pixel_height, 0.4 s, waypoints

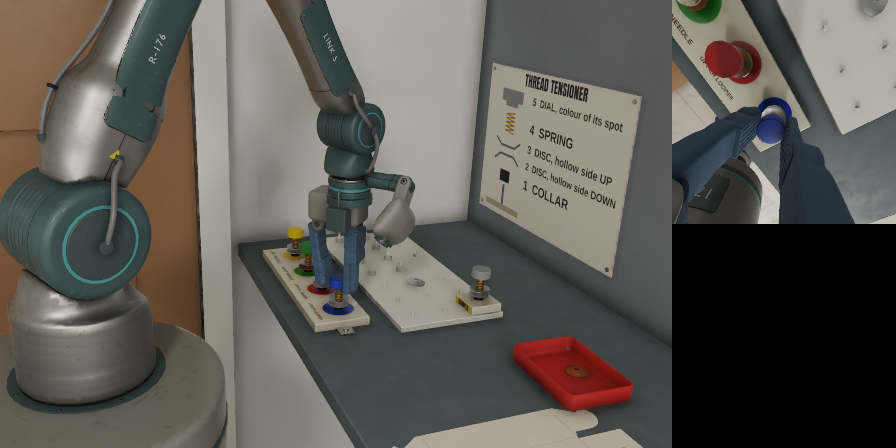R 28 457 1016, 1 100 0, 89 -1 -45, 27. Base. Camera 517, 1 33 94, 100 -2 0

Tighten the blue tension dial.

R345282061500508500473 B500500500
